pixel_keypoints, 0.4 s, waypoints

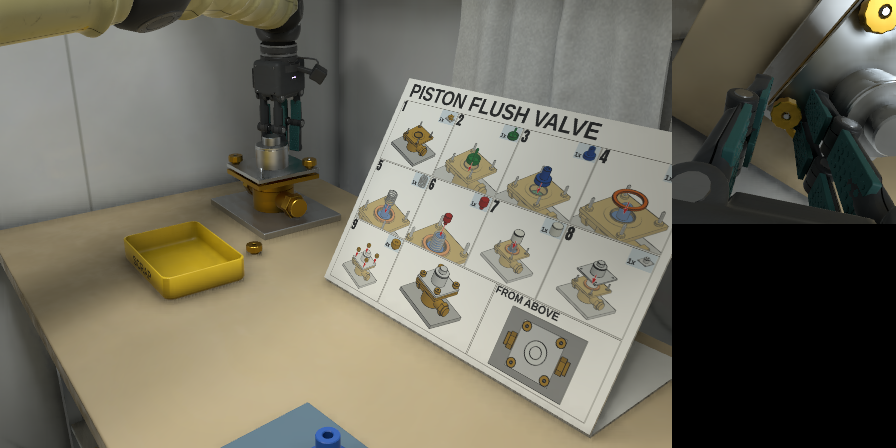R -97 -147 1216, 0 92 39, -53 33 -78, 30. Camera 437, 0 -92 -38

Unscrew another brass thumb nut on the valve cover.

R443277499451374495439381503
